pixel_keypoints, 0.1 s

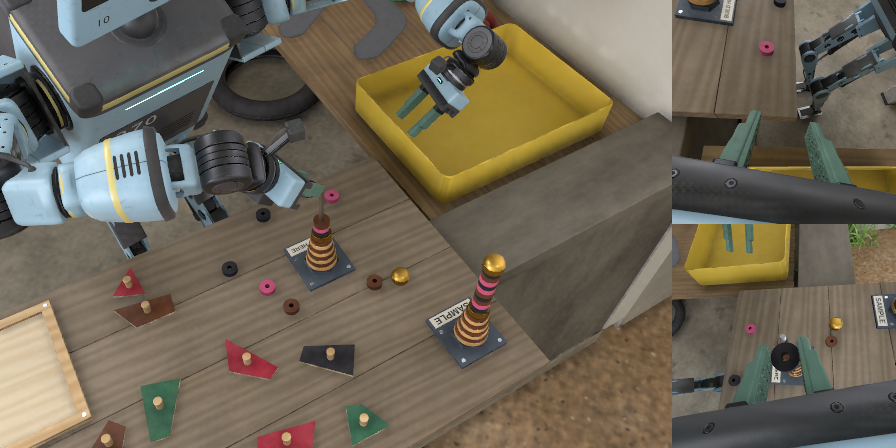R -45 -65 1050, 51 8 86, 68 57 -46, 28. L 151 -212 1350, -67 63 40, -36 -74 57, 48. Base. Camera 1033, 1 -63 -78

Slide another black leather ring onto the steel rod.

R430422506468425503483445507 L613285500 B500500500
